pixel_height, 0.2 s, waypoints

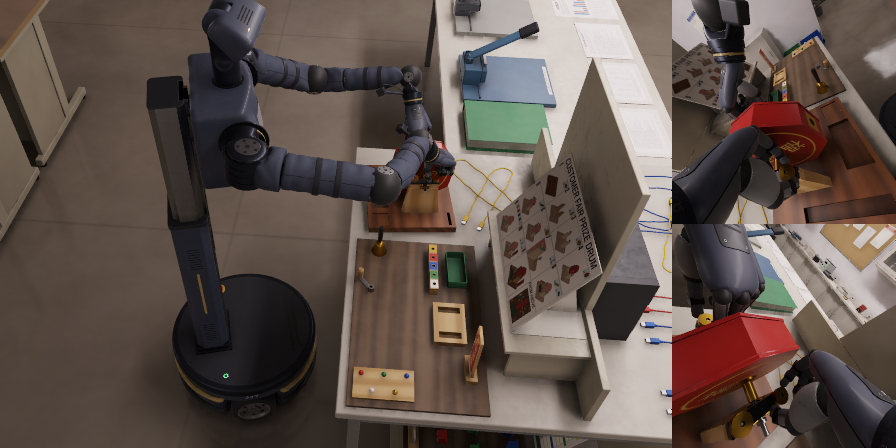R 332 1358 1497, 0 100 0, 82 0 57, 16, tips 15 25 124, 16 69 125, 7 44 74, -10 40 66, -21 39 60. L 268 1359 1644, -1 100 1, -27 -1 96, 10, tips 19 -29 124, 16 -64 126, 7 -45 65, -9 -41 57, -21 -41 52. Base. Camera 1535, 1 73 69, 100 -2 0

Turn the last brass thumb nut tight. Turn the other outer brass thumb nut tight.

R434175177500500500501t500500500i500499500m500500500r500500500l500500500 L410145174500446500504t499503500i500496500m500500500r500500500l501500500 B500500500
